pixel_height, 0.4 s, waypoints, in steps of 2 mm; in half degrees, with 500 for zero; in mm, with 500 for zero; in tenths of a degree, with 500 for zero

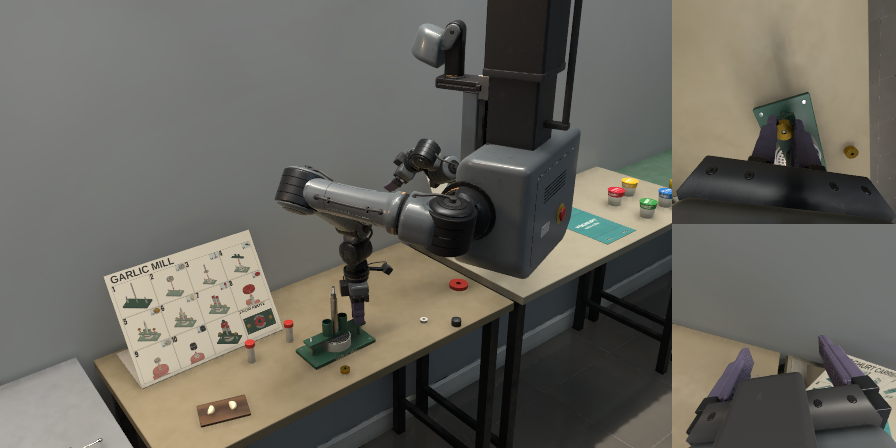R 160 779 1989, -34 58 74, 52 -54 66, 94. L 19 1032 1579, 0 100 0, 14 0 -99, 22. Base. Camera 1919, -2 43 90, 100 4 0

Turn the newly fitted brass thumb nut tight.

L357316444500530500478 B500500500
